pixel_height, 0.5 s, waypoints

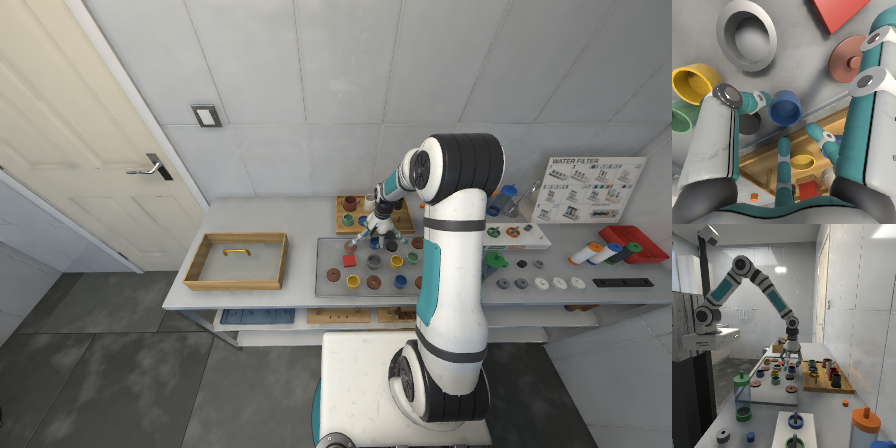R 169 758 551, 0 100 0, -7 0 100, 58, tips 0 -37 146, 112 -36 130, 22 30 147, -22 30 146, -111 -36 131. Base. Camera 820, 0 77 64, 100 0 0

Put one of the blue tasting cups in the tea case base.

R374241037t500500500i502499498m500501500r500500500l498499499 B500500500
